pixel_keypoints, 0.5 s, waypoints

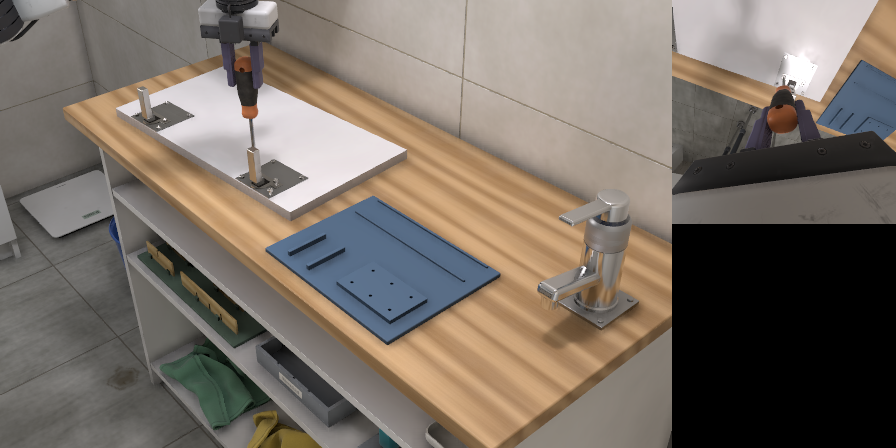R -144 -230 1353, 4 82 57, 97 11 -22, 31. Camera 778, -4 -82 -57

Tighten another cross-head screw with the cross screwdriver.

R404177501400290490423281511
